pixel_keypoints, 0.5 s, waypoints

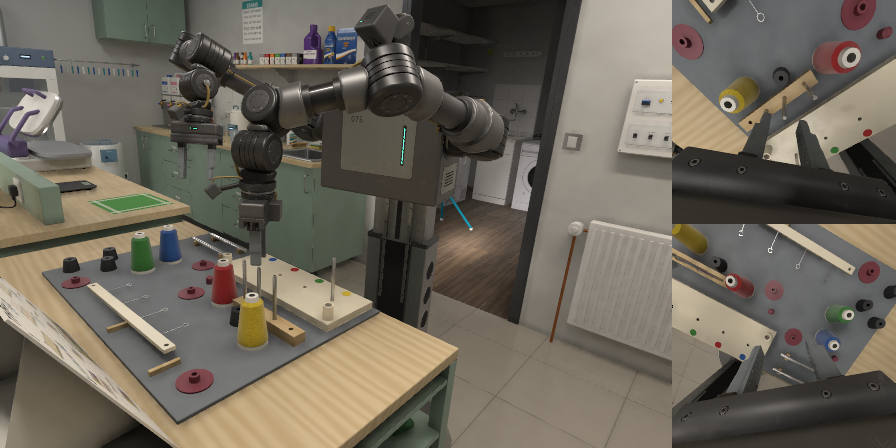R -336 -119 1024, -6 99 9, -100 -6 4, 54. L -155 62 851, -4 95 30, 6 -30 95, 34. Base. Camera 476, 4 -95 -30

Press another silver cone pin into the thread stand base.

R362349500376426500345424500 L422498520425574519419591520 B500500500
